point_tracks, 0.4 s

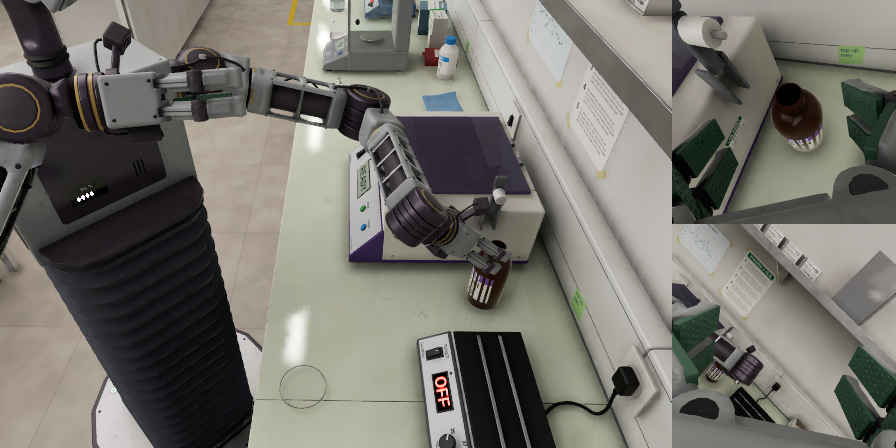R -121 -163 601, 95 -16 27, 31 28 -91, 112. L 275 37 951, 65 21 74, 51 59 -62, 105. Camera 857, -1 -74 -67
0: (130.5, 98.1, 0.568)
1: (229.2, 87.4, 0.661)
2: (242.9, 90.8, 0.541)
10: (448.4, 229.7, 0.863)
11: (501.5, 263.0, 0.912)
12: (456.6, 222.8, 0.990)

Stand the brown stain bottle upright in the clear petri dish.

0: (130.3, 98.4, 0.568)
1: (229.0, 87.5, 0.661)
2: (242.7, 90.8, 0.540)
10: (450.9, 262.2, 0.879)
11: (501.8, 285.8, 0.939)
12: (451.8, 248.8, 1.009)
